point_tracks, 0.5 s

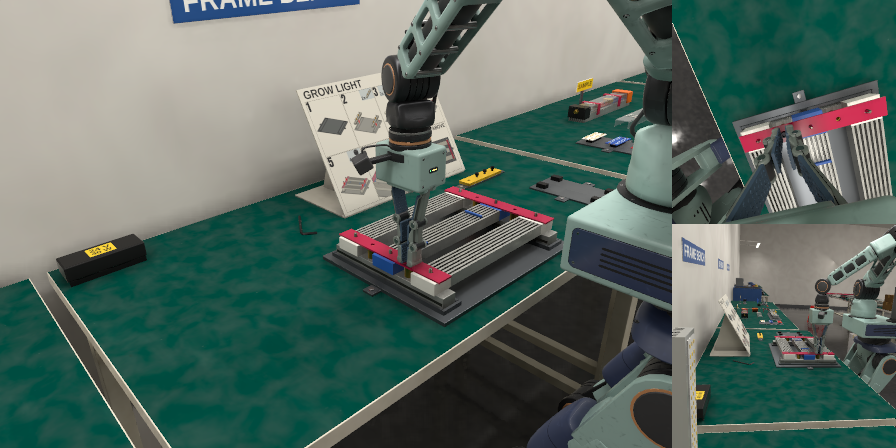R 121 46 880, 5 91 41, -62 -29 73, 8. Base. Camera 1302, -5 -90 -43
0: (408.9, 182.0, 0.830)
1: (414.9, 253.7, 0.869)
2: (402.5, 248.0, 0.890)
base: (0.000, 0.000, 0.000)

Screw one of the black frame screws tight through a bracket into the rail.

0: (408.7, 182.3, 0.832)
1: (405.7, 253.6, 0.874)
2: (410.5, 248.4, 0.889)
